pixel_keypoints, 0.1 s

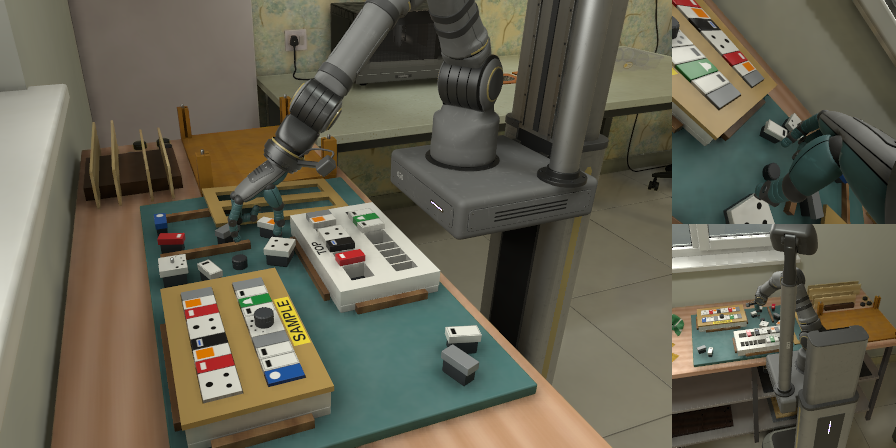R -125 13 900, 1 88 48, -94 16 -29, 34, tips 13 7 105, 13 71 105, 5 36 62. Base. Camera 1321, 0 -89 -46

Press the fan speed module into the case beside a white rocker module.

R365408493389512492358519493t500500500i500500500m500500500 B500500500
